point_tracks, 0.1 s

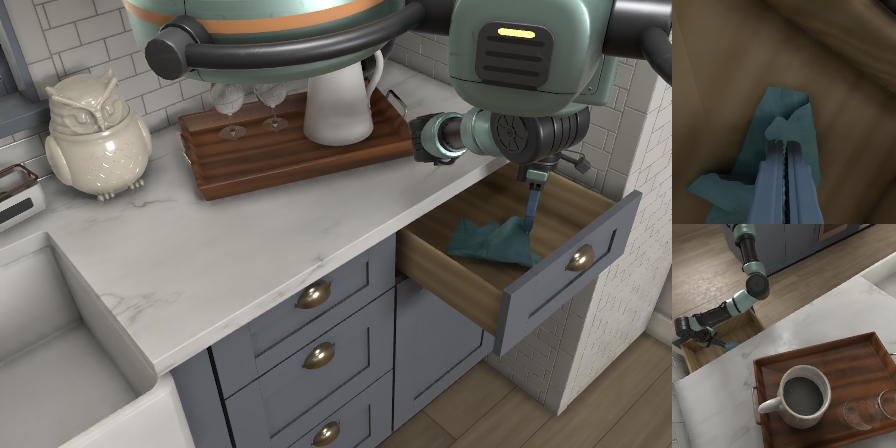R 415 1 1378, -5 89 45, -41 39 -82, 2. Camera 1695, -4 -78 -63
0: (538.1, 171.9, 1.324)
1: (528.0, 221.5, 1.387)
2: (526.3, 225.4, 1.369)

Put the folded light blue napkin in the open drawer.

0: (538.8, 169.3, 1.319)
1: (527.8, 220.9, 1.376)
2: (526.0, 224.6, 1.354)
